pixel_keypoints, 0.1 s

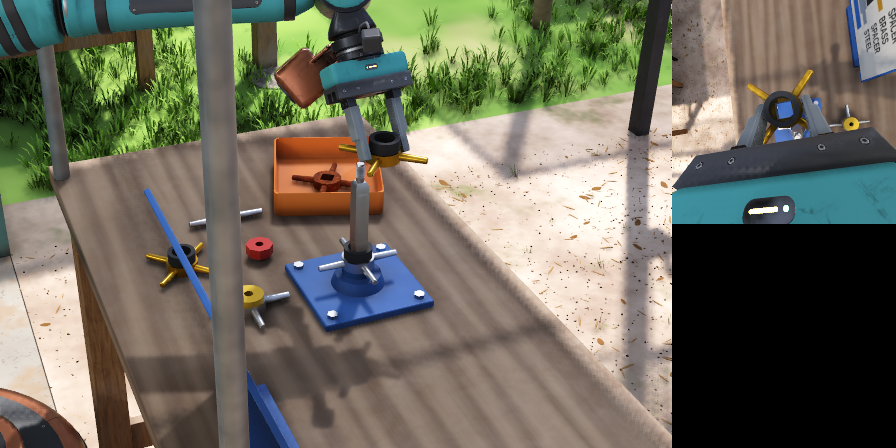R 63 -102 1500, 24 97 1, -89 23 -39, 47. Camera 951, 1 -85 -52

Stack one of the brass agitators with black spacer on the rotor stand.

R505252527541374523506384529
